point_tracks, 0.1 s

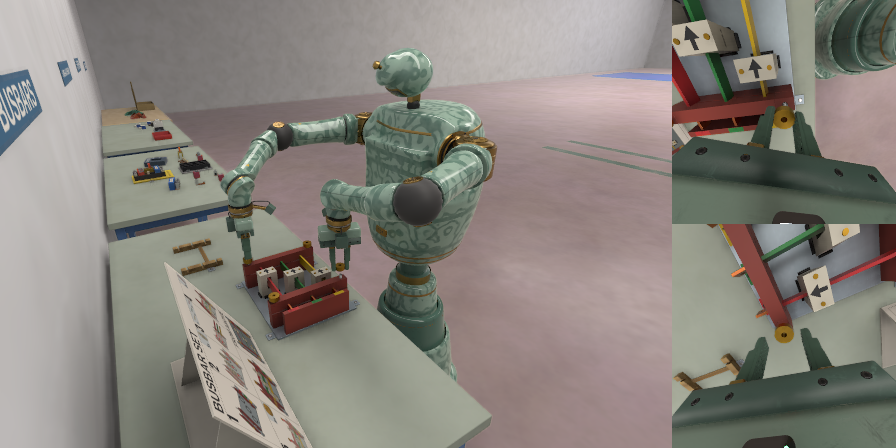R -270 81 1118, 2 90 43, 33 40 -85, 46. L 11 117 1042, 3 91 42, 99 -10 14, 26. Base. Camera 1532, -2 -90 -43
0: (240.7, 213.6, 1.066)
1: (244.3, 244.8, 1.146)
2: (247.1, 255.0, 1.090)
10: (338.0, 226.0, 0.991)
11: (347.1, 263.5, 1.045)
12: (330.9, 265.3, 1.038)
base: (0.000, 0.000, 0.000)

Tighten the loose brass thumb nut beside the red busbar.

0: (240.6, 213.6, 1.067)
1: (244.1, 244.9, 1.147)
2: (247.2, 255.1, 1.090)
10: (338.4, 227.1, 0.995)
11: (345.5, 263.7, 1.052)
12: (333.6, 266.5, 1.041)
